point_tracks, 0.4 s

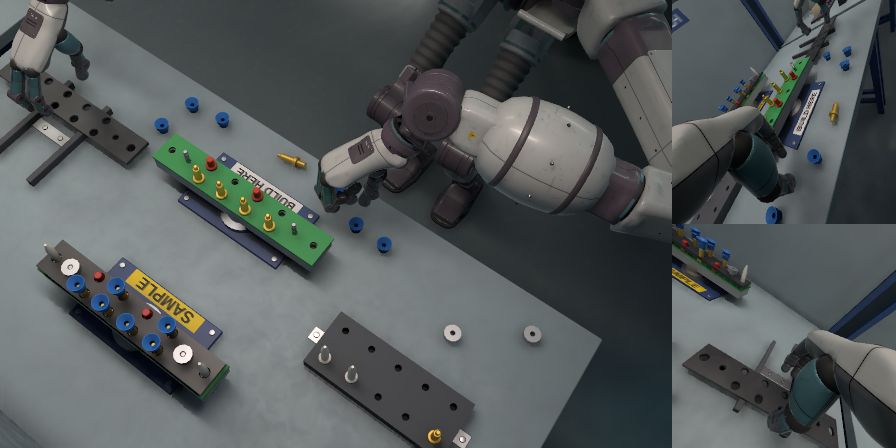R -488 -241 1210, -2 45 89, -59 72 -37, 71, tips 22 12 154, 30 104 155, 6 104 155. L 22 -37 1135, 1 55 83, 97 -22 14, 16, tips 22 -33 152, 23 -84 154, 9 -54 92. Base. Camera 1058, 2 -45 -89
0: (35.2, 41.1, 1.103)
1: (79.3, 71.1, 1.227)
2: (41.5, 104.1, 1.193)
3: (0.022, 0.012, 0.154)
4: (0.030, 0.104, 0.155)
5: (0.006, 0.104, 0.155)
10: (349.2, 155.1, 1.035)
11: (358.7, 198.4, 1.137)
12: (338.0, 203.0, 1.132)
13: (0.022, -0.033, 0.152)
14: (0.023, -0.084, 0.154)
15: (0.009, -0.054, 0.092)
base: (0.000, 0.000, 0.000)

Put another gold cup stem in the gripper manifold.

0: (35.0, 41.0, 1.102)
1: (79.1, 71.1, 1.227)
2: (41.3, 104.1, 1.193)
5: (0.006, 0.103, 0.155)
10: (319.3, 125.5, 1.063)
11: (341.5, 175.4, 1.154)
12: (321.9, 184.8, 1.147)
13: (0.022, -0.031, 0.153)
14: (0.023, -0.085, 0.154)
15: (0.008, -0.054, 0.093)
